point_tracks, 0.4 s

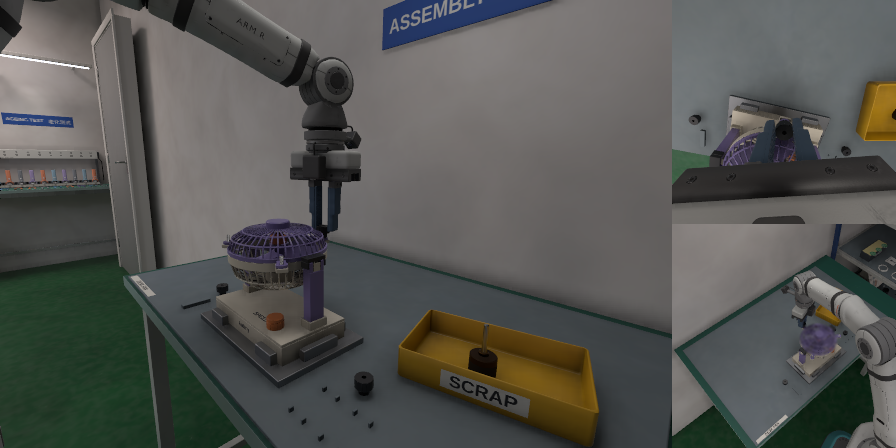R -19 -2 568, -1 98 19, 88 10 -47, 20. Base. Camera 275, 1 -98 -19
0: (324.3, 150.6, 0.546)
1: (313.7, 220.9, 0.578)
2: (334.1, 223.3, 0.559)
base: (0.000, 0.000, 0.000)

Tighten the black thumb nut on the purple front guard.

0: (326.0, 150.7, 0.542)
1: (324.9, 221.1, 0.579)
2: (325.7, 224.4, 0.550)
